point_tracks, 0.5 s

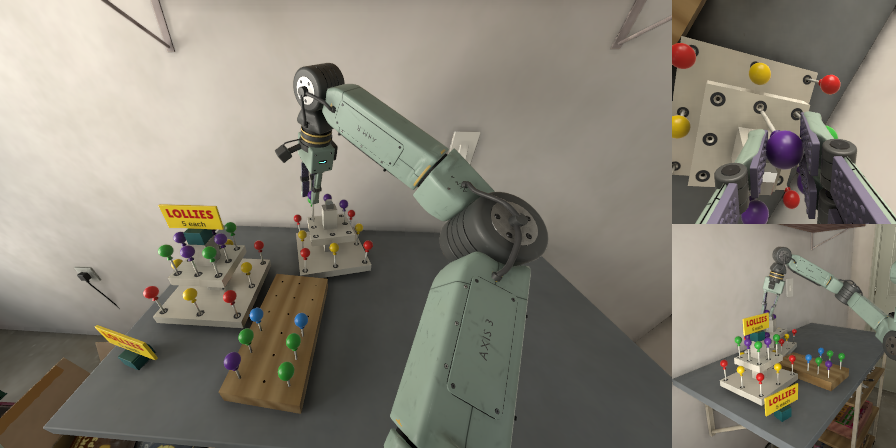R -61 -79 578, -13 66 74, -43 -71 56, 22. Base. Camera 471, 0 -84 -54
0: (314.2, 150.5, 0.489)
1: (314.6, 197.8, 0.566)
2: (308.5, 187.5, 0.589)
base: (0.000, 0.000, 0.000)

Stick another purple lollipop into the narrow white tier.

0: (315.0, 156.4, 0.497)
1: (315.0, 201.6, 0.575)
2: (309.5, 192.2, 0.597)
